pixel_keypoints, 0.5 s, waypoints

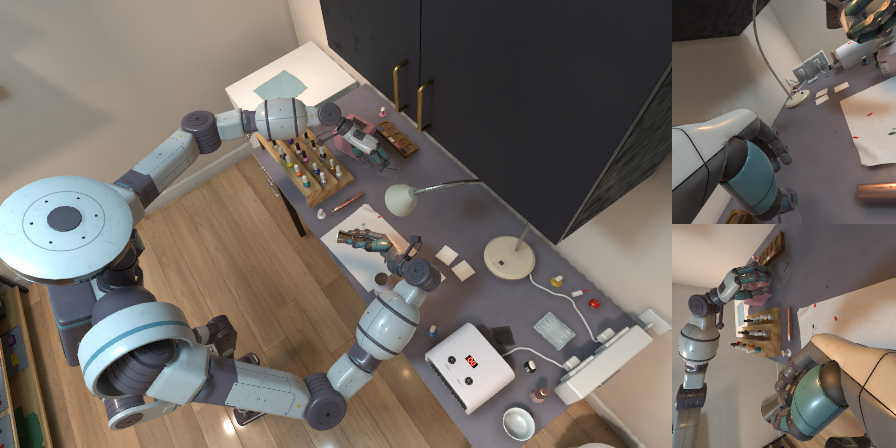R 51 47 1299, -97 -20 16, 21 -26 94, 23, tips 21 36 153, 33 79 155, 9 79 155. L 146 -218 1566, 42 57 71, -76 -21 61, 34, tips 21 -31 153, 34 -85 154, 9 -85 154. Base. Camera 1339, -16 -50 -85

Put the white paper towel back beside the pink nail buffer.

R554533500514523505517519495t500508499i499495499m500496499 L528426470529452480541465477t501503500i500496500m500497500 B500500500
